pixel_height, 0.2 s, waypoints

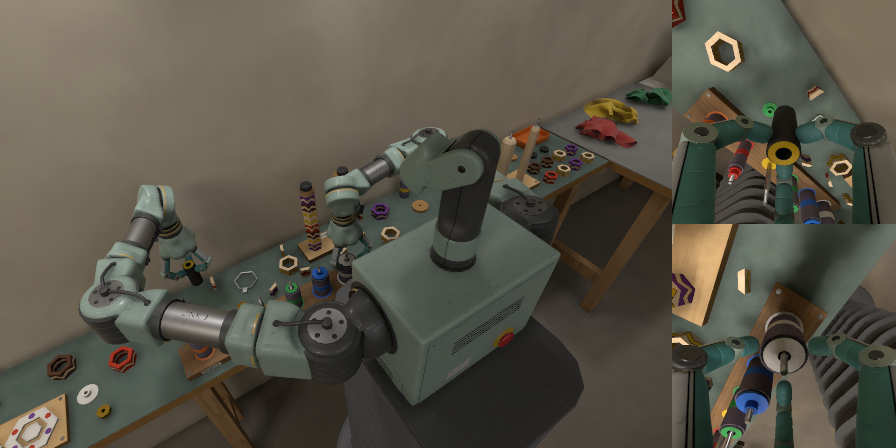R -28 817 709, 0 100 0, 51 0 -86, 57, tips 0 -37 142, 32 18 140, -31 18 140. L -439 763 644, 0 100 1, -35 -1 94, 27, tips 0 22 131, 19 -10 132, -19 -10 131. Base. Camera 924, -5 69 72, 100 7 0

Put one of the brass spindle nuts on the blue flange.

R350246145500496500484t500508490i492496492m507495493 L204267190500500500485t500495497i492504496m507503496 B500500500
